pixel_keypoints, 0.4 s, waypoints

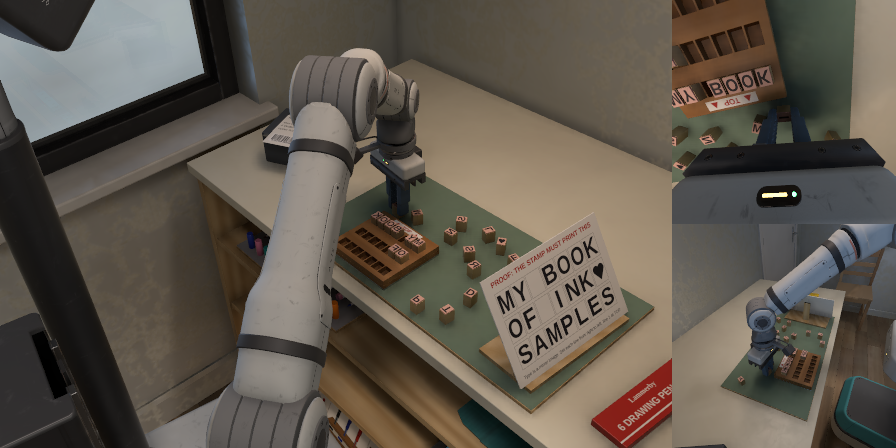R 117 -36 1390, 8 78 62, -51 -50 70, 19. Camera 876, -8 -78 -62

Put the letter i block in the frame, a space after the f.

R559374489564459494557452485
